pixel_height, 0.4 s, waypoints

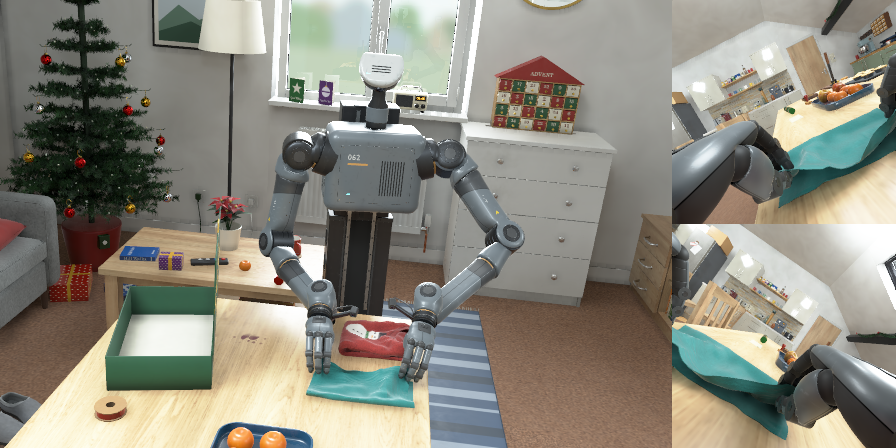R 35 885 1438, 4 82 -58, -9 -57 -82, 0, tips 15 42 121, 24 56 124, 6 58 124, -13 56 121. L 232 882 1434, -26 87 -42, 0 44 90, 0, tips 15 -43 121, 24 -56 124, 6 -57 124, -13 -56 121. Base. Camera 917, 2 34 94, 100 -7 0

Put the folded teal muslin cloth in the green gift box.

R323364036500500500526t502483502i501512501m500511501r499512500 L404369039500500500526t502519502i502487500m500489500r499488500 B500500500
